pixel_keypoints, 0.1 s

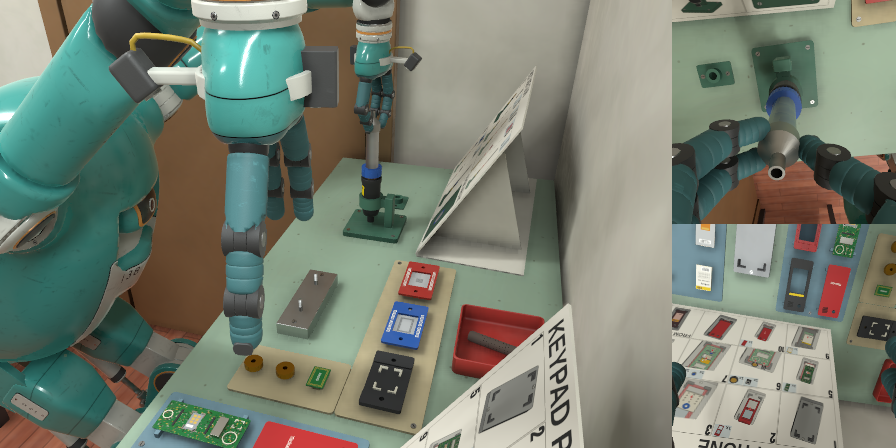R -43 19 365, 1 87 49, 9 -49 87, 126, tips 0 -75 146, 12 74 147, -12 74 147. L 67 -186 999, 2 85 53, -47 47 -75, 17, tips 0 17 144, 12 -17 146, -12 -18 146. Base. Camera 552, -1 -87 -49

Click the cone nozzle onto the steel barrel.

R420270500 L536255505533357510537351499t500475488i500522491m500523490
